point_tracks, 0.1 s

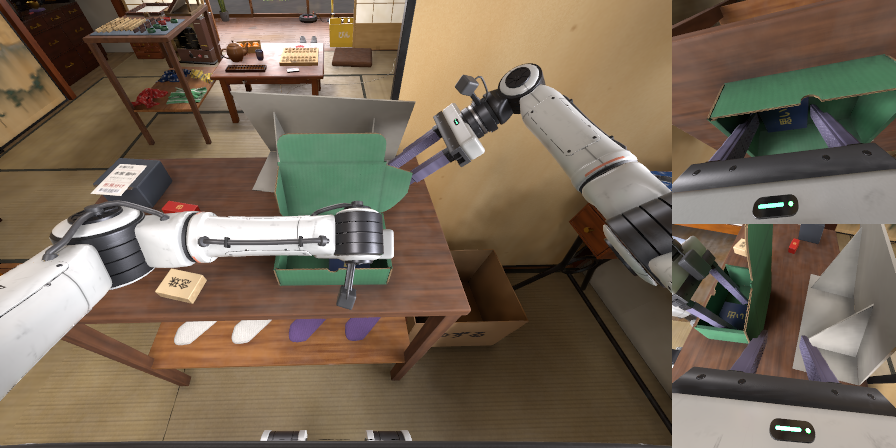R 137 -112 596, -70 46 54, 0 -77 64, 60. L 30 59 589, 1 17 98, -100 -1 1, 96. Base. Head 0 50. Camera 1276, 0 -64 -77
0: (446.0, 139.4, 0.531)
1: (399.0, 185.1, 0.570)
2: (393.6, 162.0, 0.622)
10: (351.3, 244.5, 0.470)
11: (322.3, 249.2, 0.589)
12: (374.9, 249.9, 0.588)
base: (0.000, 0.000, 0.000)
head: (0.000, 0.872)

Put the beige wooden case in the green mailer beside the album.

0: (446.1, 139.4, 0.531)
1: (399.1, 185.1, 0.570)
2: (393.6, 162.0, 0.621)
10: (352.5, 231.2, 0.441)
11: (321.6, 239.0, 0.560)
12: (376.9, 239.7, 0.559)
head: (-0.003, 0.872)
